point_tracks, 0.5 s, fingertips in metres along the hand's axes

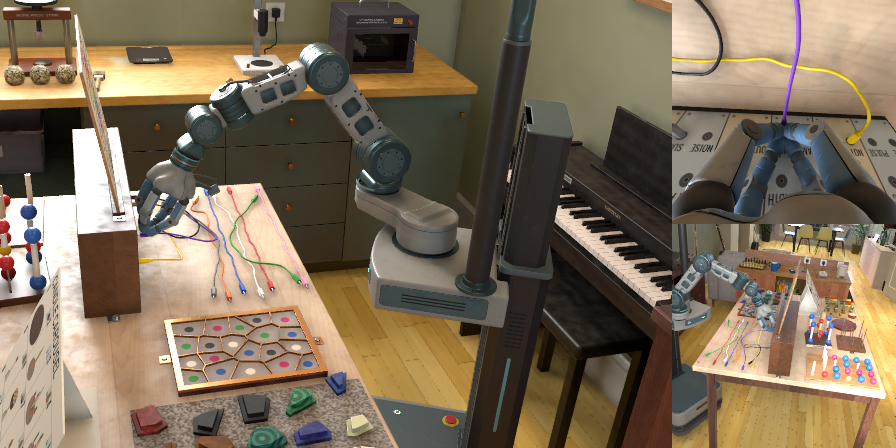R -417 4 1783, -50 83 22, -29 8 -95, 3, tips 0 -12 159, 11 0 159, 0 10 157, -9 0 158. Base. Camera 925, 7 -89 -45
0: (172.2, 179.2, 1.756)
1: (150.0, 224.5, 1.794)
2: (144.7, 225.3, 1.773)
3 thumb: (0.000, -0.012, 0.159)
4 index: (0.011, 0.000, 0.159)
5 middle: (0.000, 0.010, 0.157)
6 ring: (-0.009, 0.000, 0.158)
base: (0.000, 0.000, 0.000)

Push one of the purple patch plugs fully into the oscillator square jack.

0: (168.1, 179.5, 1.754)
1: (145.6, 224.8, 1.791)
2: (140.9, 225.6, 1.772)
3 thumb: (0.000, 0.003, 0.151)
4 index: (-0.010, 0.000, 0.147)
5 middle: (0.000, -0.007, 0.148)
6 ring: (0.008, 0.000, 0.148)
